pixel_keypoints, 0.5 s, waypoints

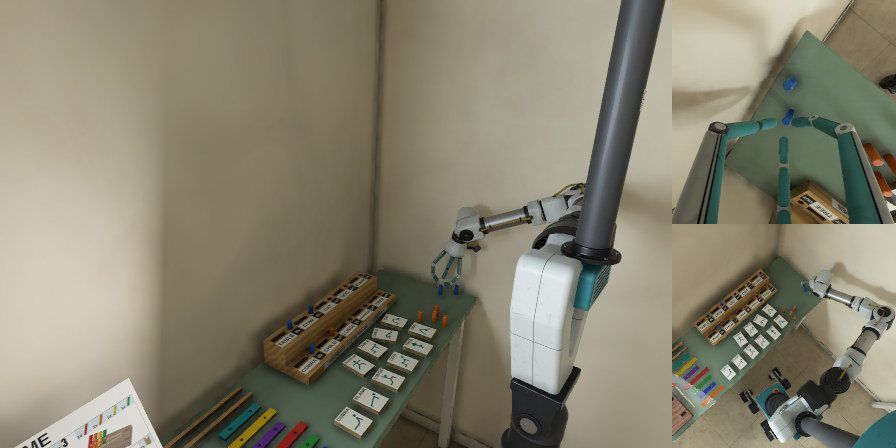R 419 218 1632, -16 80 58, -48 45 -75, 27, tips 0 -19 200, 17 10 200, -17 10 199. Base. Camera 847, 0 -94 -35

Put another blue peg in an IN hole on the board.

R613556508604586504602594510t500505500i495497500m504498500 B500500500
